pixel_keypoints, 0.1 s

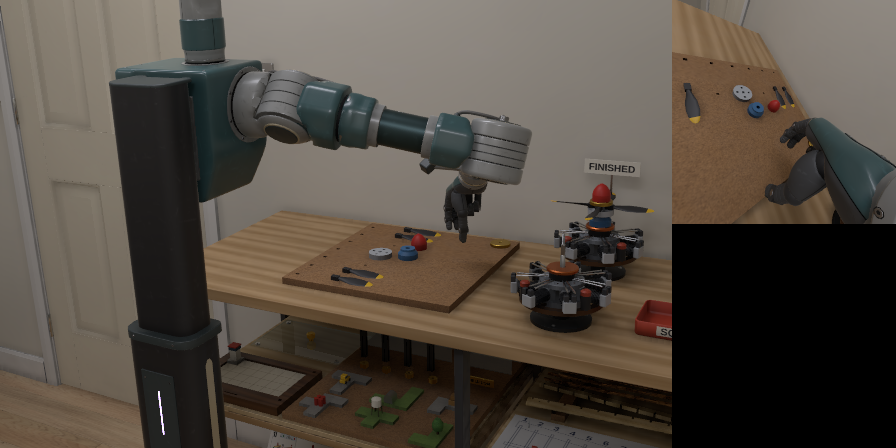R 260 12 1823, 3 95 31, -12 -31 94, 65, tips 15 7 125, 24 87 125, 6 87 125, -10 40 66, -21 39 60. Base. Camera 695, -5 -95 -30

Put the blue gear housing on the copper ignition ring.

R598428532604515530592497532t500500500i500500500m500500500r500500500l500500500 B500500500
